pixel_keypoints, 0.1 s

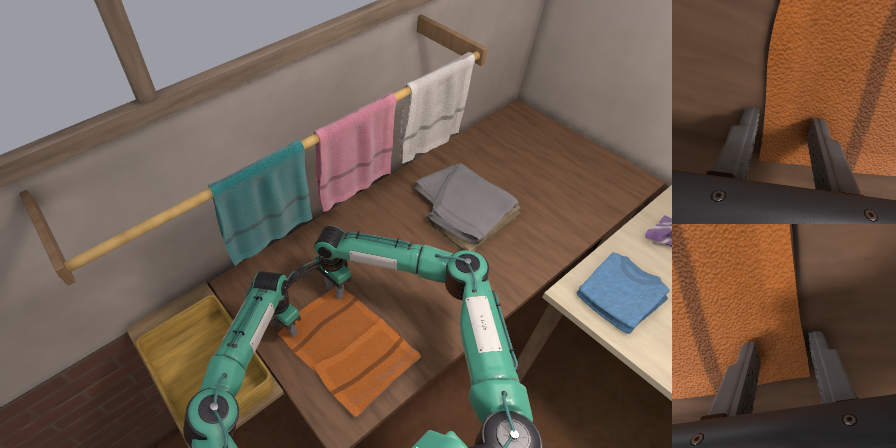R -4 201 1463, 6 72 69, -65 -50 58, 39. L -139 298 1387, 15 67 73, 72 44 -54, 39. Base. Camera 1258, -4 -65 -76

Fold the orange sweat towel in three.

R495559503504607503492590503 L442620502459663500444643503 B500500500
